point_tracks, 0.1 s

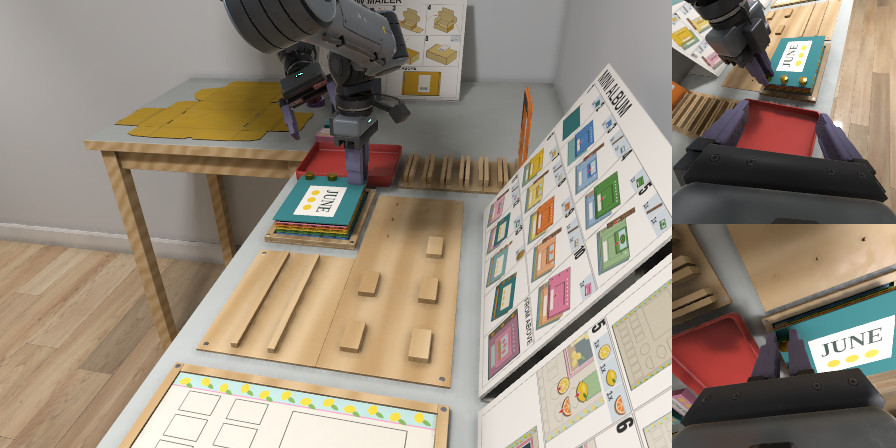R 41 -92 951, 6 86 51, -40 49 -78, 17. L -40 -210 1044, 26 88 -41, -89 38 25, 94. Base. Camera 463, -5 -86 -52
0: (354.7, 111.7, 0.890)
1: (360.6, 169.9, 0.965)
2: (353.4, 178.1, 0.937)
10: (302.0, 76.0, 1.093)
11: (291.3, 132.2, 1.058)
12: (340.4, 108.4, 1.030)
base: (0.000, 0.000, 0.000)

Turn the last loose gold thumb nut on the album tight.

0: (353.7, 111.5, 0.890)
1: (360.1, 172.3, 0.957)
2: (351.7, 175.4, 0.947)
10: (301.8, 75.8, 1.094)
11: (291.2, 132.0, 1.059)
12: (340.2, 108.2, 1.031)
